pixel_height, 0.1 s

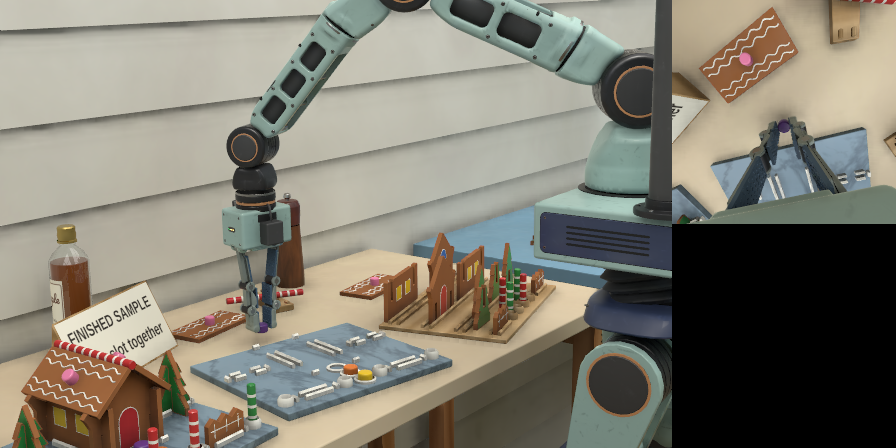R -135 508 1619, 0 100 0, 78 0 63, 20. Base. Camera 549, -1 22 98, 100 3 0

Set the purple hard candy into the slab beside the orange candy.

R259300067500500500497
